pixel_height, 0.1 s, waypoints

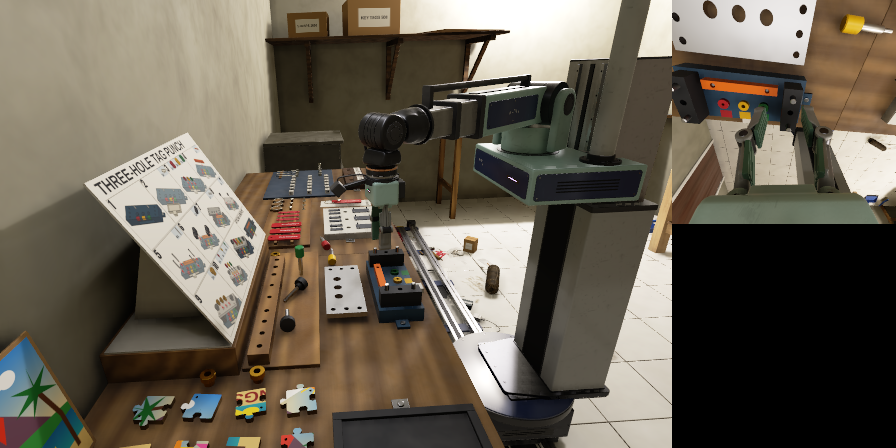R 86 345 764, 0 100 0, -20 0 98, 43. Base. Camera 443, -1 37 93, 100 3 0

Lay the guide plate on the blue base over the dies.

R372235111500470500531 B500500500
